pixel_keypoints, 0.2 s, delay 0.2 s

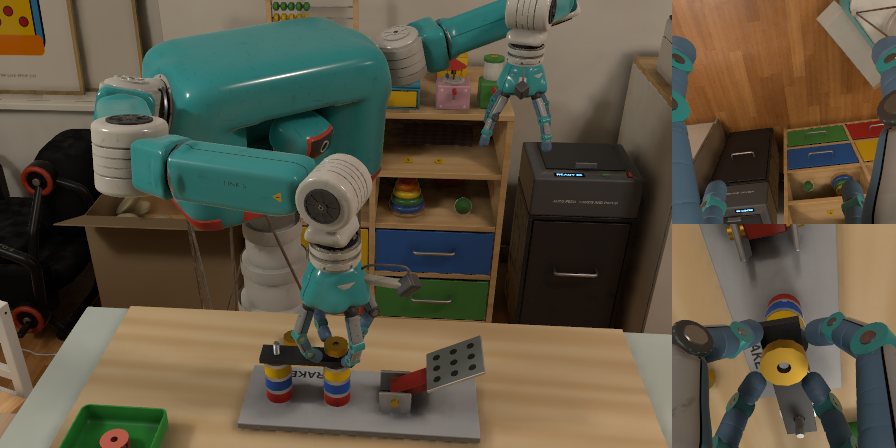R 0 150 898, 1 87 50, -87 25 -42, 40, tips 0 -27 123, 27 0 123, 0 27 123, -27 0 123. L 319 -164 1285, 1 87 50, -86 27 -44, 126, tips 0 73 123, 73 0 123, 0 -73 123, -73 0 123. Camera 684, -2 -87 -50

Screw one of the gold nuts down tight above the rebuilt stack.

R498558500503657514495703485t500500500i500500500m500499500r500500500 L686262500
